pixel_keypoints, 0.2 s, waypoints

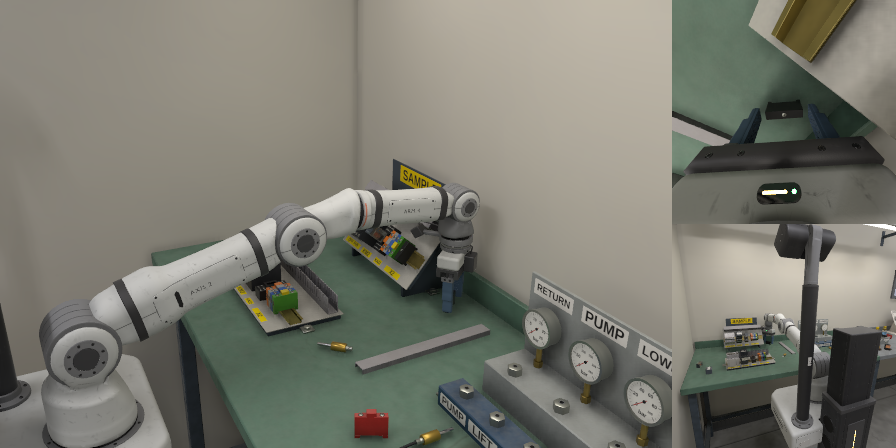R 255 163 1457, 1 93 37, 43 -34 84, 67. Base. Camera 1595, -1 -93 -37

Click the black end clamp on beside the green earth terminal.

R617536501611619510618603491 B500500500
